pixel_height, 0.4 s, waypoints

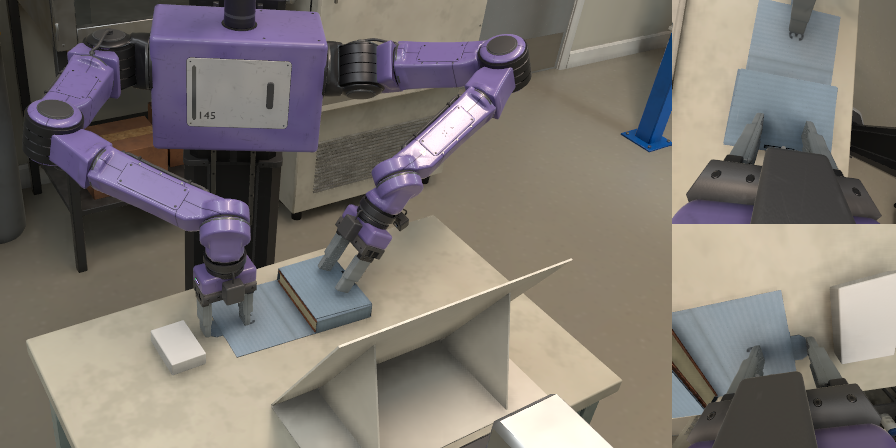R -93 997 1072, 2 100 1, -88 3 -48, 61. L 95 960 1177, -43 87 -24, -48 0 88, 56. Camera 1010, 6 58 81, 100 -10 0

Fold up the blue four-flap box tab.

R228318017494499511499 L334276044500500499500
